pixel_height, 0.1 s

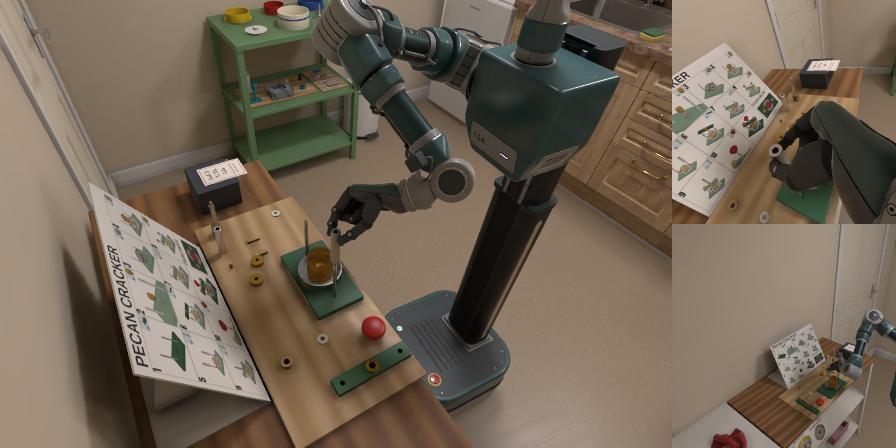R 12 538 524, -61 62 -50, -63 1 78, 6, tips 16 31 124, 16 59 125, 6 44 65, -10 42 57, -22 41 52. Base. Camera 746, 1 70 71, 100 -2 0

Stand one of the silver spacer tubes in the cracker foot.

R337234205500500499494t500507498i501494498m500500501r500500500l500500500 B500500500
